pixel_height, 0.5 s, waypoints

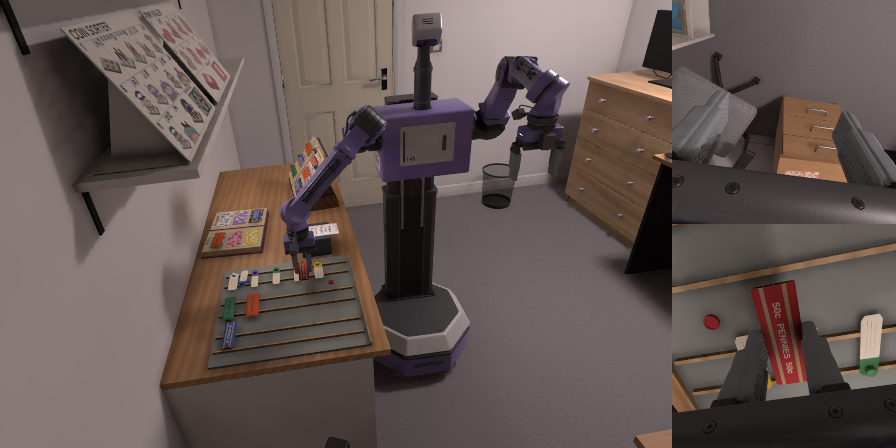R -170 805 1105, 0 100 -1, -99 0 -12, 33. L 473 474 1001, 0 100 0, 99 0 10, 94. Base. Camera 884, -4 51 86, 100 8 0

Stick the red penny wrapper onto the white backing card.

R270243078500503500498 L532172410 B500500500
